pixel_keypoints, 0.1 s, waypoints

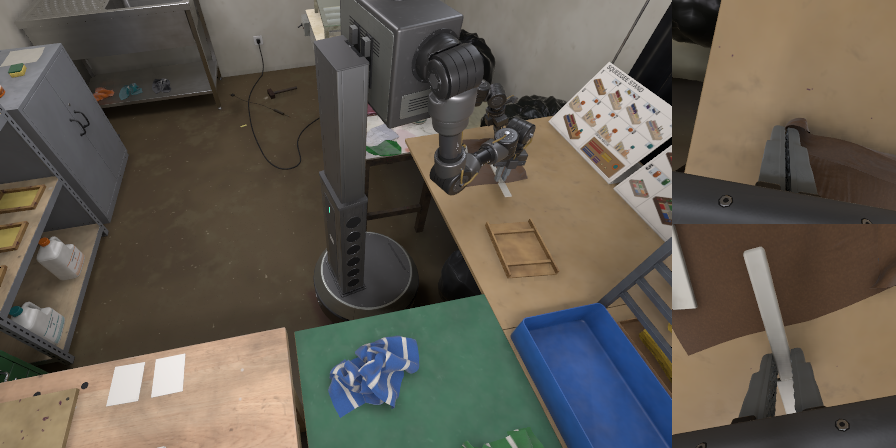R 628 -177 1371, 3 67 74, 100 -4 0, 15. L 715 -401 1592, 37 53 76, 18 76 -62, 1. Base. Camera 1864, -4 -63 -77

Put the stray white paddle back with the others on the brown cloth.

R670387507656426506662425506 L658333500661367497657361503 B501500501
